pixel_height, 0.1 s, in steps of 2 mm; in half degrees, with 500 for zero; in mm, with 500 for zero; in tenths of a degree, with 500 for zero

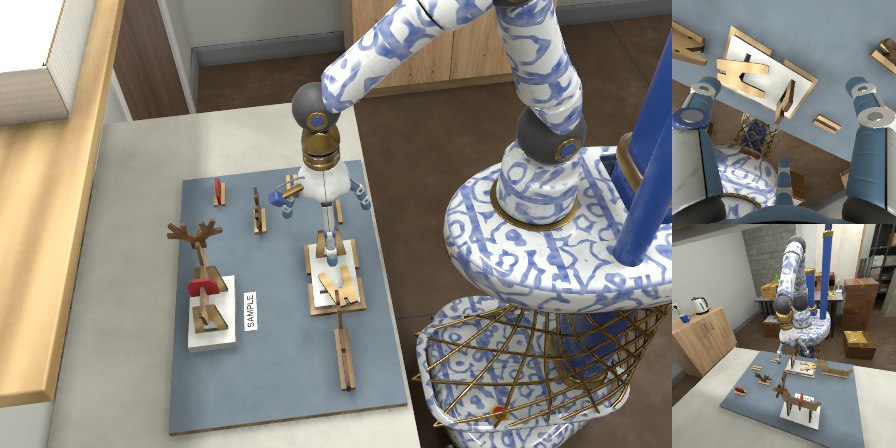R -64 893 762, 1 100 -6, -9 6 99, 142, tips 0 -82 146, 70 40 147, -71 41 147. Base. Camera 1858, -4 76 65, 100 6 0

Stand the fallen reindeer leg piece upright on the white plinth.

R328227486501517500485t500513500i490494500m510494500 B500500500
